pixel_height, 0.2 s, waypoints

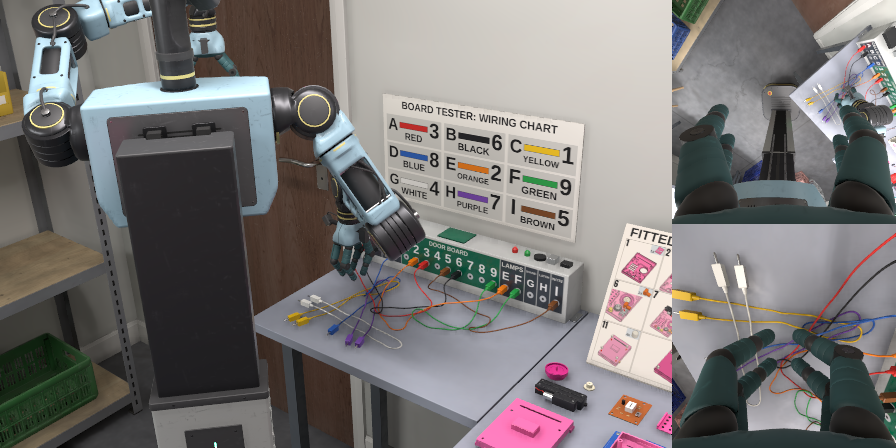R -5 848 1638, 0 100 1, 72 0 70, 17, tips 19 -17 131, 19 17 131, -19 16 131, -19 -16 131. L -306 406 1702, 0 100 0, 99 0 11, 112, tips 19 66 131, 19 -66 131, -19 -66 131, -19 66 131. Base. Camera 936, -2 40 91, 100 5 0

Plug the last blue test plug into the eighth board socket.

R346276087499546500500i500500500m500500500r500500499 L210089530500500500500 B500500500
